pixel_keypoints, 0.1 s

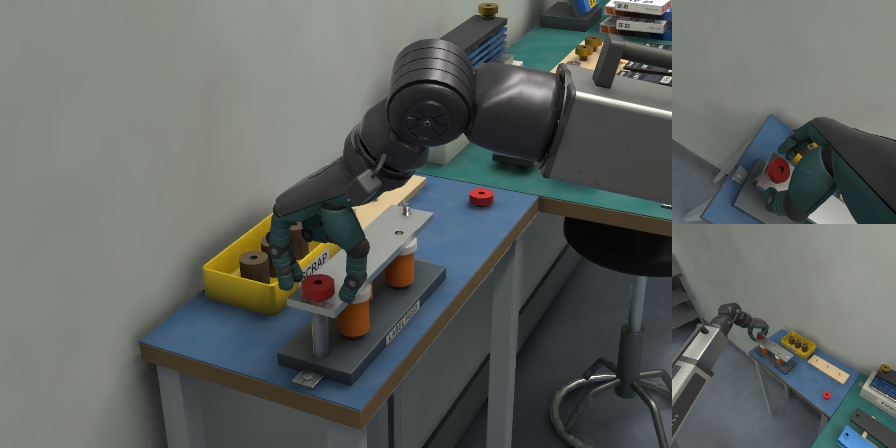R -17 54 945, 4 89 46, -85 -21 48, 48, tips 15 16 122, 24 79 123, 6 79 123, -9 31 78, -18 32 69. Base. Camera 575, -4 -89 -45

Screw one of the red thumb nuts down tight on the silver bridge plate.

R475411499508595501453571498t500501500i500499500m500499500r500500500l500500501 B500500500
